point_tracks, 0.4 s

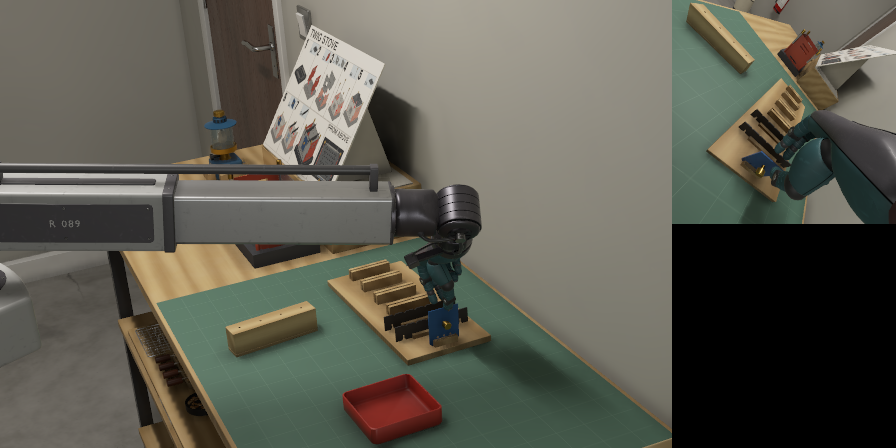R 178 125 1875, 24 86 44, -38 -33 86, 19, tips 15 31 122, 24 65 123, 7 64 122, -8 31 78, -18 32 70. Base. Camera 964, -9 -91 -39
0: (426.2, 236.3, 1.822)
1: (446.5, 302.4, 1.858)
2: (435.9, 293.4, 1.891)
3: (0.015, 0.031, 0.122)
4: (0.024, 0.065, 0.123)
5: (0.007, 0.064, 0.122)
6: (-0.008, 0.031, 0.078)
7: (-0.018, 0.032, 0.070)
base: (0.000, 0.000, 0.000)

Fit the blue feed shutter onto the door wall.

0: (427.4, 248.1, 1.829)
1: (447.1, 313.5, 1.866)
2: (437.1, 304.8, 1.898)
3: (0.015, 0.033, 0.122)
4: (0.024, 0.064, 0.123)
5: (0.007, 0.063, 0.122)
6: (-0.008, 0.031, 0.077)
7: (-0.018, 0.032, 0.071)
